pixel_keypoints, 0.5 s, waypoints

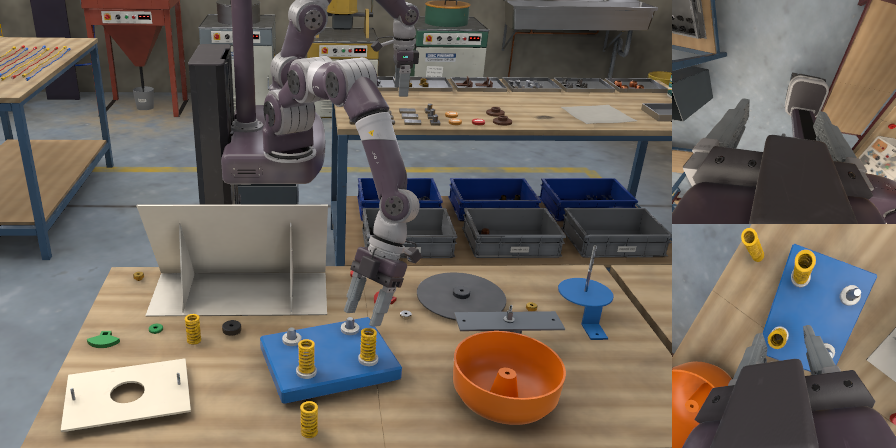R 54 176 1361, -30 94 14, -75 -33 58, 54. L 203 -424 2153, -2 89 45, 4 45 -89, 94. Base. Camera 914, 2 -89 -45

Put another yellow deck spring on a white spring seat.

R440520507445609535418585529 L566238500 B500500500
